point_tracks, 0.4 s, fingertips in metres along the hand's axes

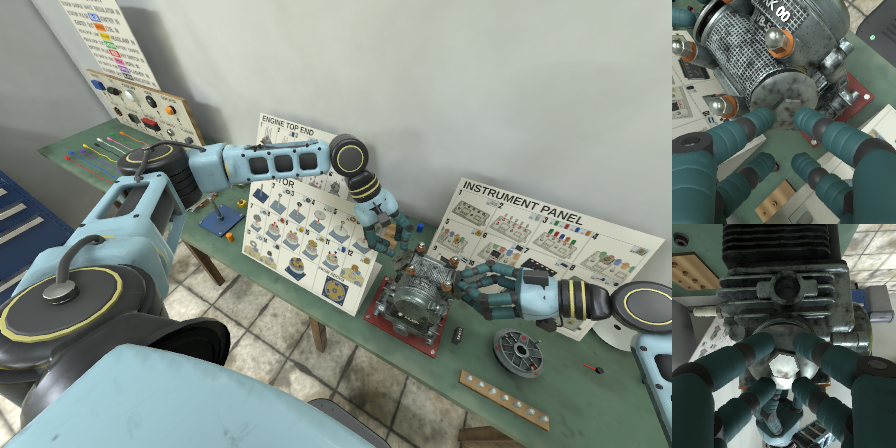R 261 123 490, -73 4 68, -51 63 -58, 11, tips 19 -14 130, 19 14 131, -19 13 131, -19 -14 131. L 126 42 544, 48 75 45, -87 48 13, 12, tips 19 14 131, 19 -14 131, -19 -14 131, -19 13 131. Base. Head 31 49. Camera 1465, 0 -66 -75
0: (547.5, 295.2, 0.408)
1: (469.2, 279.5, 0.499)
2: (465.9, 291.8, 0.481)
3 thumb: (0.019, -0.014, 0.130)
4 index: (0.019, 0.014, 0.131)
5 middle: (-0.019, 0.013, 0.131)
6 ring: (-0.019, -0.014, 0.131)
10: (369.8, 198.6, 0.490)
11: (386.2, 245.8, 0.546)
12: (399.4, 238.9, 0.541)
13 thumb: (0.019, 0.014, 0.131)
14 index: (0.019, -0.014, 0.131)
15 middle: (-0.019, -0.014, 0.131)
16 ring: (-0.019, 0.013, 0.131)
base: (0.000, 0.000, 0.000)
head: (0.548, 0.850)

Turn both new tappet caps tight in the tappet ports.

0: (544.6, 294.9, 0.411)
1: (468.0, 286.6, 0.504)
2: (463.2, 283.9, 0.482)
3 thumb: (0.019, -0.014, 0.131)
5 middle: (-0.019, 0.014, 0.131)
10: (372.8, 207.4, 0.481)
11: (388.6, 254.5, 0.537)
12: (402.1, 247.7, 0.533)
14 index: (0.019, -0.014, 0.132)
15 middle: (-0.019, -0.014, 0.132)
16 ring: (-0.019, 0.014, 0.131)
